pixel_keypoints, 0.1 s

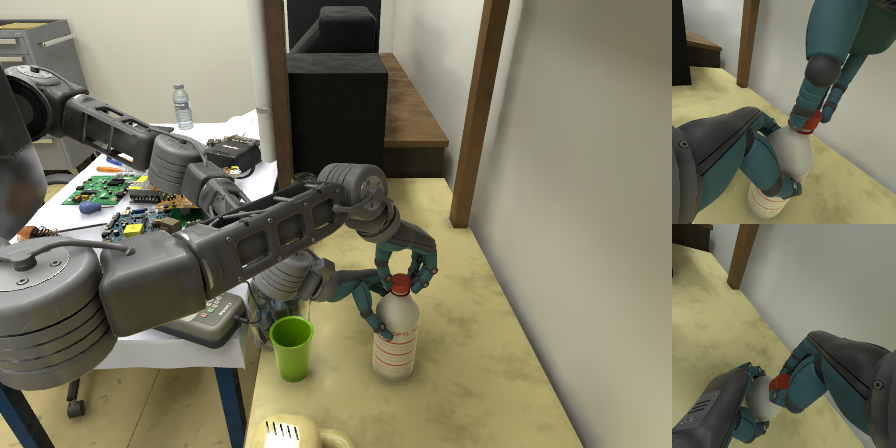R 107 92 719, 0 85 52, 90 -22 37, 23, tips 19 26 124, 17 65 125, 2 63 125, -12 58 122. L 107 166 761, 66 75 0, -52 46 -72, 65, tips 15 -8 124, 21 -86 126, 4 -88 125, -12 -85 122. Camera 670, 0 -85 -53

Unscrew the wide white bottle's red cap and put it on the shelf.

R571490496559588496569576498t501539483i503473489m502485494r500500500 L515562504551658511567621497t503454488i499526497m500515498r501507500
